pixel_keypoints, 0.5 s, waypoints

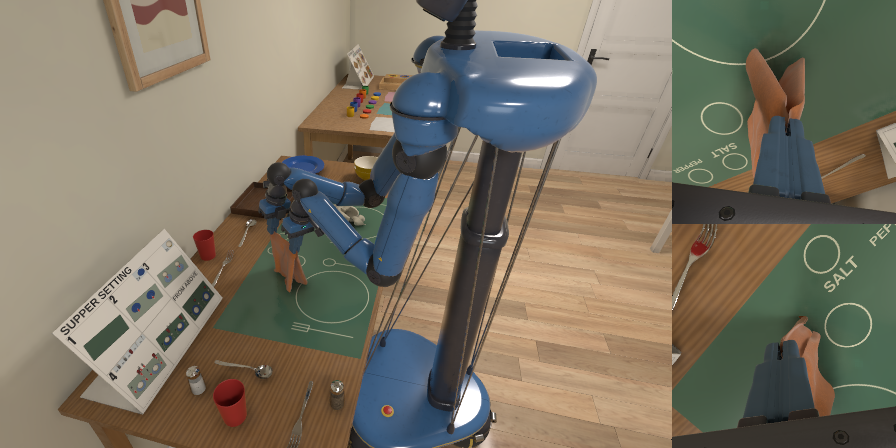R -223 18 1378, -19 78 59, 77 -25 58, 2. L -135 79 1289, -20 78 59, -77 25 -59, 2. Base. Camera 1719, -1 -83 -56

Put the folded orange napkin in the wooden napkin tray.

R452439487439479490442480483 L458468476444510479448511472 B500500500
